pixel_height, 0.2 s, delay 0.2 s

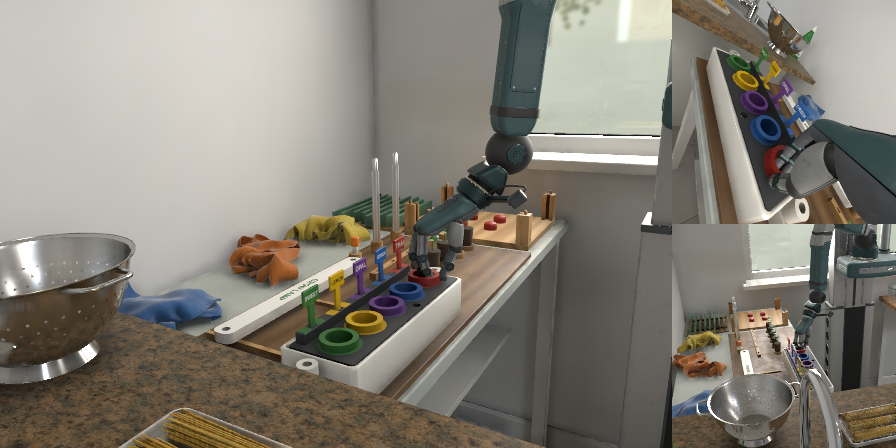R 159 331 888, -5 100 -1, -100 -5 -1, 7, tips 15 36 125, 21 57 126, 4 58 126. Base. Camera 427, -1 26 97, 100 4 0

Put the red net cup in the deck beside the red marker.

R435272095500500500517t500491499i500509500m500509499 B500500500
